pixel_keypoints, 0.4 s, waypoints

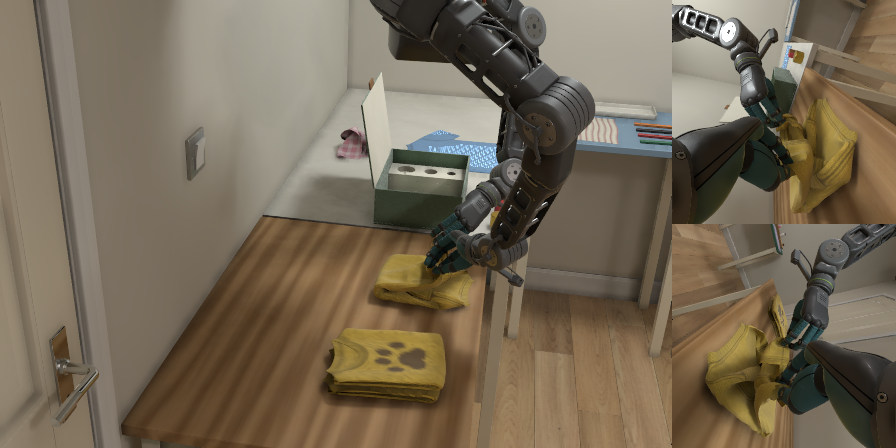R 244 43 1931, -70 61 37, -28 23 -93, 0, tips 15 50 120, 23 58 126, 3 56 125, -13 50 122. L 217 99 1810, -66 54 52, -14 59 -80, 0, tips 14 -47 121, 23 -57 126, 3 -56 125, -12 -50 122. Base. Camera 965, 2 -90 -44

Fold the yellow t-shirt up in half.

R660499503616538503615542500t504524485i497477489m502488494r500500500 L658546503611588502612579502t506473484i496523489m501511494r500500500
